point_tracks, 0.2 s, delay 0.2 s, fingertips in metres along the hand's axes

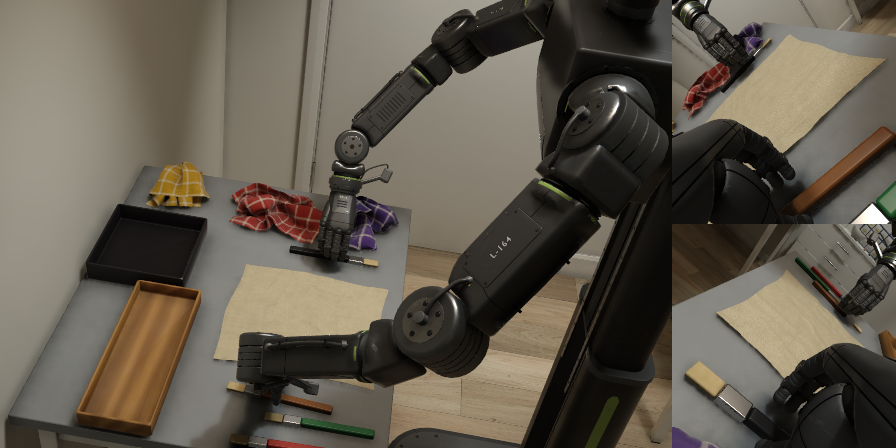R 11 49 1660, -10 77 63, -14 61 -78, 32, tips 13 17 104, 18 61 105, 3 61 105, -10 62 102, -23 63 92. L -92 271 1375, -10 77 63, -21 60 -77, 31, tips 13 -18 105, 18 -60 105, 4 -61 105, -10 -61 102, -24 -63 92. Base. Camera 1111, 11 -77 -63
0: (347.2, 199.8, 1.585)
1: (342.1, 239.4, 1.680)
2: (338.6, 255.9, 1.640)
3 thumb: (0.013, 0.017, 0.104)
4 index: (0.018, 0.061, 0.105)
5 middle: (0.003, 0.061, 0.105)
6 ring: (-0.010, 0.062, 0.102)
7 little: (-0.023, 0.063, 0.092)
10: (283.9, 338.2, 1.299)
11: (275.0, 399.8, 1.355)
12: (283.1, 376.7, 1.394)
13 thumb: (0.013, -0.018, 0.105)
14 index: (0.018, -0.060, 0.105)
15 middle: (0.004, -0.061, 0.105)
16 ring: (-0.010, -0.061, 0.102)
17 little: (-0.024, -0.063, 0.092)
base: (0.000, 0.000, 0.000)

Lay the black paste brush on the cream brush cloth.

0: (347.2, 200.8, 1.586)
1: (342.0, 240.1, 1.681)
2: (338.5, 256.8, 1.641)
7 little: (-0.023, 0.064, 0.092)
10: (284.5, 338.9, 1.300)
11: (275.4, 400.5, 1.356)
12: (283.6, 377.2, 1.396)
14 index: (0.018, -0.061, 0.105)
15 middle: (0.004, -0.062, 0.105)
16 ring: (-0.010, -0.062, 0.102)
17 little: (-0.023, -0.063, 0.092)
